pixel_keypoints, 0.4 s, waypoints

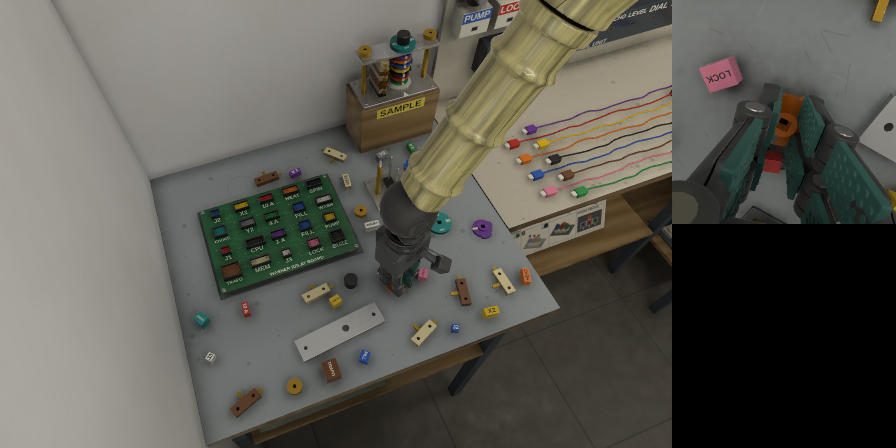R 114 102 922, 3 54 84, -75 56 -34, 15. Base. Camera 1679, -2 -54 -84

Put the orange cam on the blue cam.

R569494442568541448558557448 B500500500
